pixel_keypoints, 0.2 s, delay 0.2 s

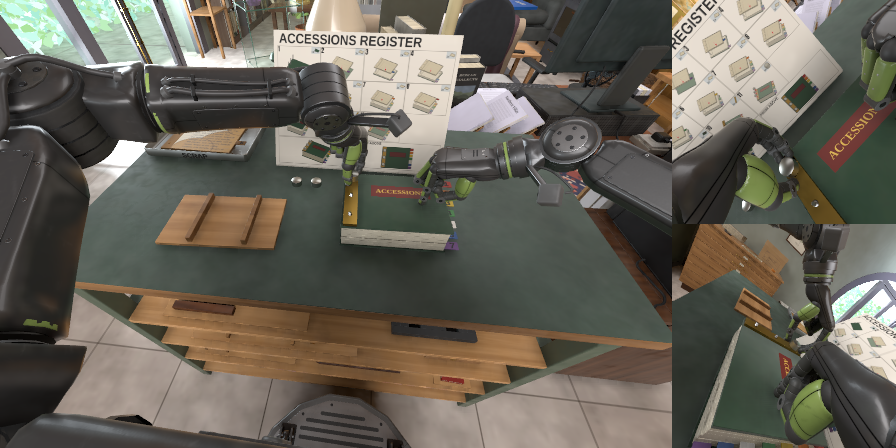R 172 -48 522, -34 53 78, -88 -46 -7, 0, tips 21 44 80, 17 47 124, 6 44 75, -10 40 66, -20 34 61. L 33 -104 556, 0 66 75, -34 70 -62, 26, tips 15 -27 124, 24 -67 125, 6 -68 125, -10 -43 56, -22 -42 51. Base. Head 7 49. Camera 430, 0 -66 -75

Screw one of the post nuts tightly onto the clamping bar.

R627403518589473514581466515t500500500i500501501m500499499r500500500l500500500 L519341503523433502509413503t500501500i500499500m500500500r500502504l501502503 B500500500
